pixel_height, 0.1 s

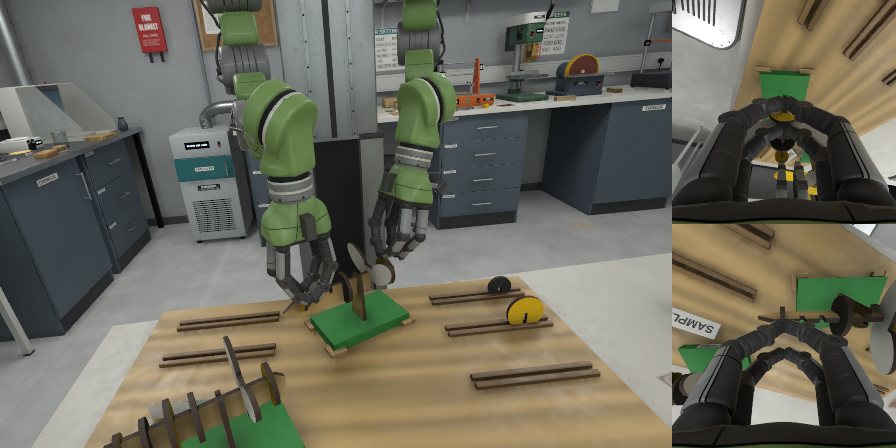R -69 310 491, 2 100 1, 87 -2 49, 0, tips 19 -5 146, 18 6 147, -18 6 146, -18 -6 146. L 74 307 593, -26 95 -16, 50 -1 -86, 0, tips 18 6 146, 18 -7 146, -18 -7 145, -18 6 145. Base. Camera 442, -3 39 92, 100 8 0

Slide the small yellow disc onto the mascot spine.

R305294122502500497500t500513494i500481490m500481491r500519491 L391251132500500500500t500497500i500504499m500504499r500497499 B500500500
